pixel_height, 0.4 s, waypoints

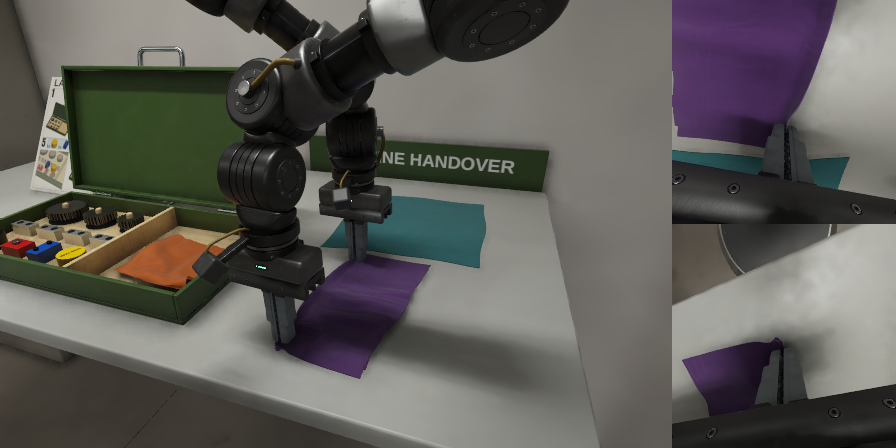R -76 353 435, 4 100 -2, -88 4 47, 3. L 29 353 635, 4 100 -1, -88 4 47, 3. Base. Camera 367, -1 42 91, 100 2 0

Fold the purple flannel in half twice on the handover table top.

R285323025500500500502 L359247025499500500502
